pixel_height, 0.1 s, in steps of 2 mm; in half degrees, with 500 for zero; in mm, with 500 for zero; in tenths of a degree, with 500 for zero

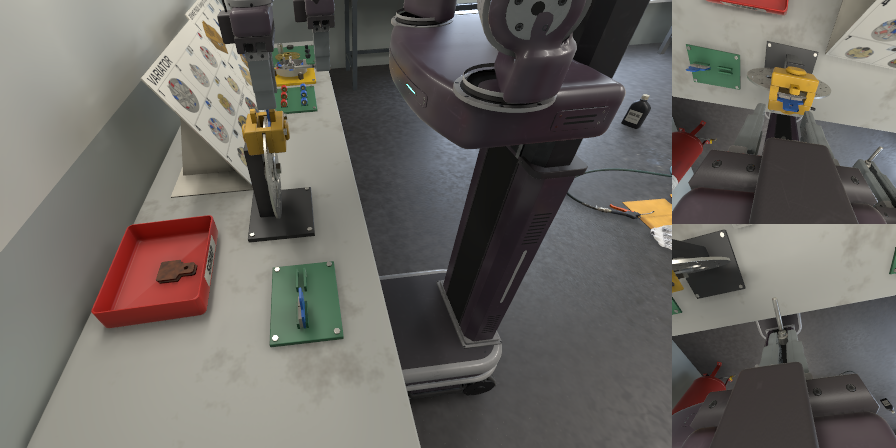R -37 242 743, 0 100 0, -10 0 100, 12. L -119 220 547, 0 100 0, -10 0 99, 50. Base. Camera 1303, -3 68 73, 100 4 0

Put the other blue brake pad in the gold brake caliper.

R322062531500500500488 L265095547500500500500 B500500500
